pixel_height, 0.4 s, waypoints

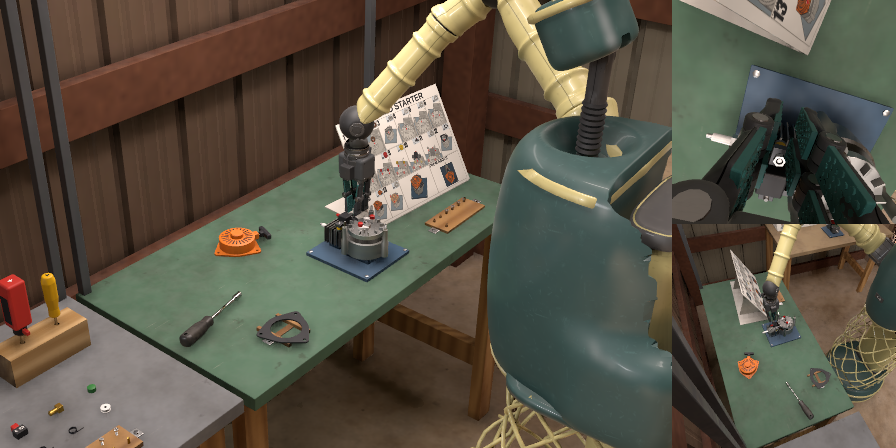R 58 1172 2116, 1 100 0, 77 -1 -63, 15. Base. Camera 1279, 0 50 86, 100 0 0

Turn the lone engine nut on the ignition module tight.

R358204108500500501501 B500500500
